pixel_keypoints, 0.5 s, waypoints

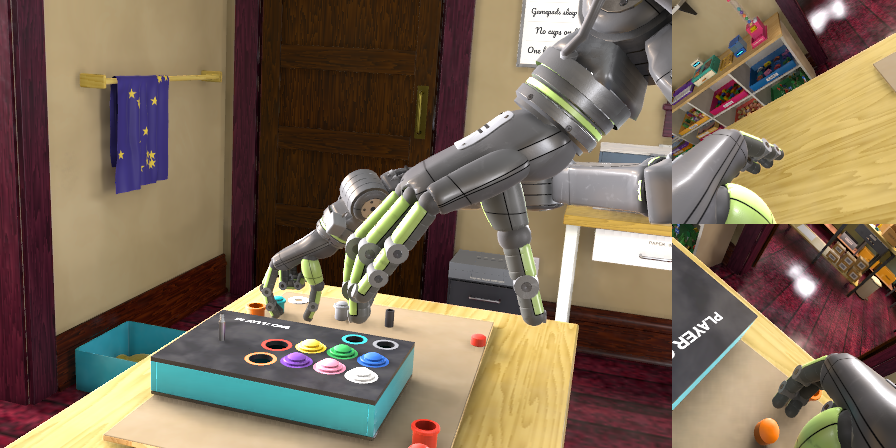R -69 139 1223, -5 98 22, -97 -10 24, 36, tips 15 22 124, 24 72 125, 6 72 125, -10 41 66, -21 39 59. L 77 54 527, -5 97 23, 100 6 -6, 96, tips 15 12 123, 21 -106 124, 4 -106 125, -13 -107 122, -28 -104 102. Base. Camera 461, 5 -97 -23

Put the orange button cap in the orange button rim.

R458539504467648506444644503t500507500i500492500m500490500r500500500l499500500 L623356500694624500526607500 B500500500
